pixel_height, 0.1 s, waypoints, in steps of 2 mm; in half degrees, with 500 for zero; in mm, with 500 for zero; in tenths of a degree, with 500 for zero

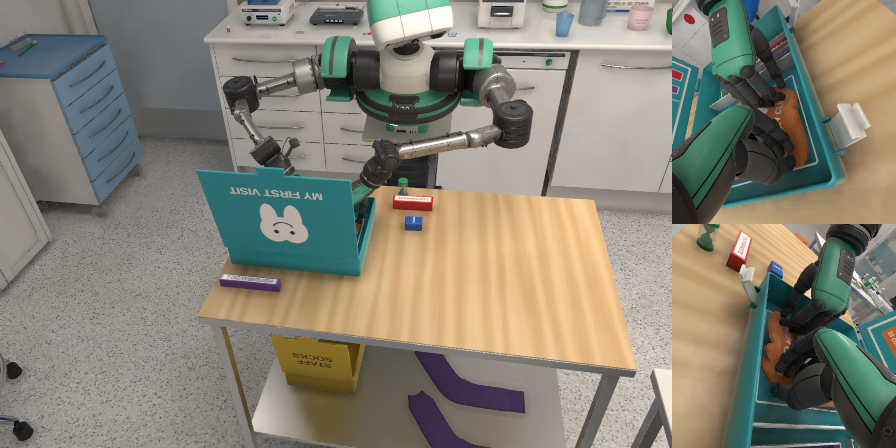R -114 915 1211, 8 100 -5, 87 -9 -49, 13, tips 15 33 125, 21 61 125, 4 61 125, -13 61 122, -27 63 109. L -4 911 1182, 9 100 0, 100 -9 0, 3, tips 15 -37 124, 21 -55 124, 4 -56 124, -12 -52 122, -28 -53 109. Base. Camera 1739, -4 62 79, 100 6 0

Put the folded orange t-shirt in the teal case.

R309216410502500502499t500500500i500498501m501500500 L354220412501500500502t500499500i500498501m500500500r500500500l500499500 B500500500
